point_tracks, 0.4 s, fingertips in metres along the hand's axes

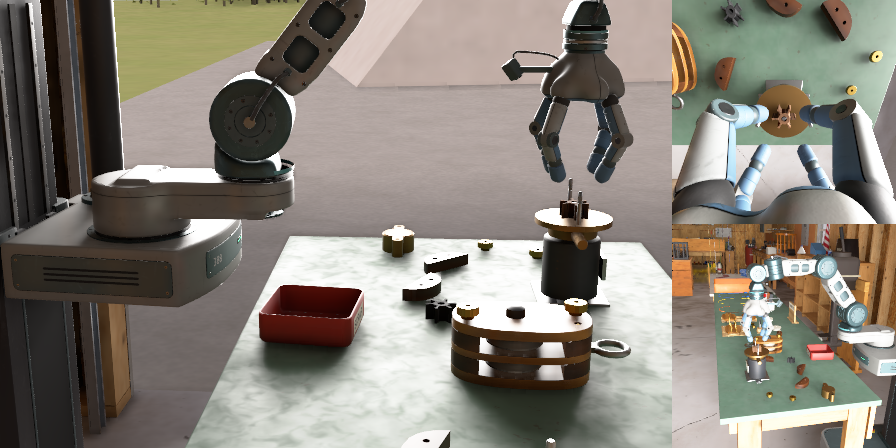R 338 -81 1287, 0 97 26, 77 -17 62, 63, tips 0 -41 157, 41 0 157, 0 41 157, -41 0 157. Base. Camera 449, 0 -97 -26
0: (581.7, 79.1, 1.256)
1: (557.8, 169.0, 1.261)
2: (593.3, 161.4, 1.313)
3 thumb: (0.000, -0.041, 0.157)
4 index: (0.041, 0.000, 0.157)
5 middle: (0.000, 0.041, 0.157)
6 ring: (-0.041, 0.000, 0.157)
base: (0.000, 0.000, 0.000)

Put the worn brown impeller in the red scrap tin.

0: (580.1, 104.0, 1.265)
1: (556.4, 193.1, 1.271)
2: (591.7, 184.6, 1.322)
4 index: (0.040, 0.000, 0.157)
5 middle: (0.000, 0.042, 0.157)
6 ring: (-0.040, 0.000, 0.157)
